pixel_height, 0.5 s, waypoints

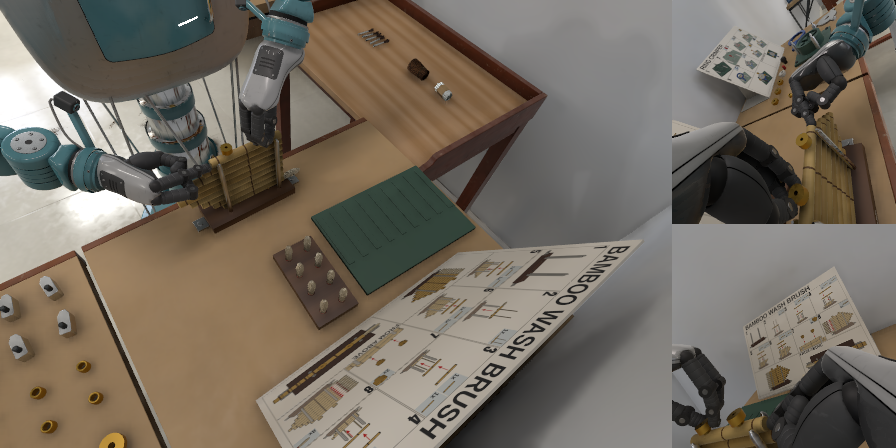R -165 454 382, 83 24 51, 54 -10 -83, 0, tips 21 44 80, 17 47 124, 6 43 75. L -75 430 443, 1 100 -1, 30 0 95, 0, tips 10 -42 122, 24 -60 126, 7 -52 123. Base. Camera 586, 7 84 54, 100 -9 0

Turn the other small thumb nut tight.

R202169129500500500500t501501501i499504501m500500500 L260132153501500501526t506516503i500492500m500487502 B501500500
